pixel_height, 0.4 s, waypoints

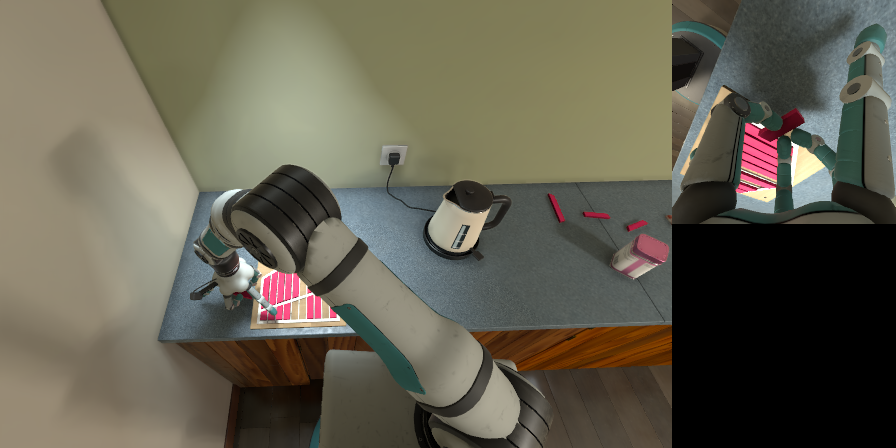R -263 854 377, 2 100 0, 25 0 97, 17, tips 0 -17 133, 105 -34 136, 9 13 133, -9 13 133, -109 -35 133. Base. Camera 905, 0 81 59, 100 0 0

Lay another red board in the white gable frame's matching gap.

R256295050500426500498t500502499i504499496m500499499r500498499l500500501 B500500500
